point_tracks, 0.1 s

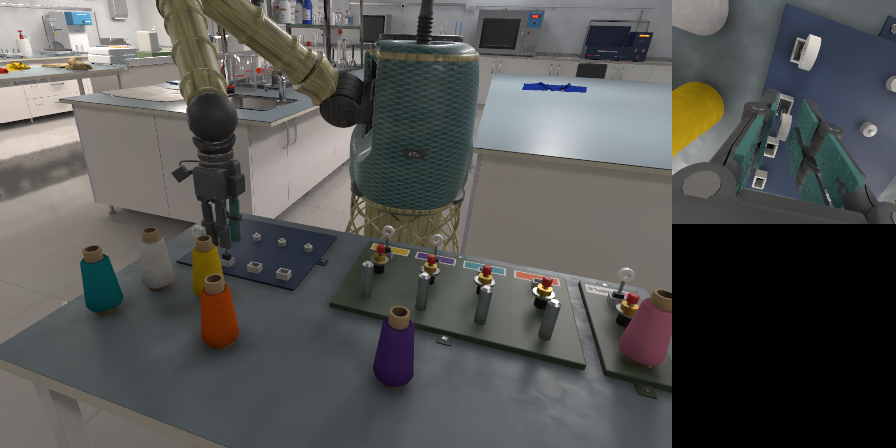R -225 21 831, -3 91 42, 34 -39 86, 22. Camera 455, 3 -90 -43
0: (217.1, 176.4, 0.780)
1: (216.5, 238.0, 0.813)
2: (228.4, 229.4, 0.848)

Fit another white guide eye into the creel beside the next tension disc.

0: (217.4, 176.6, 0.780)
1: (220.0, 235.8, 0.822)
2: (225.7, 231.7, 0.839)
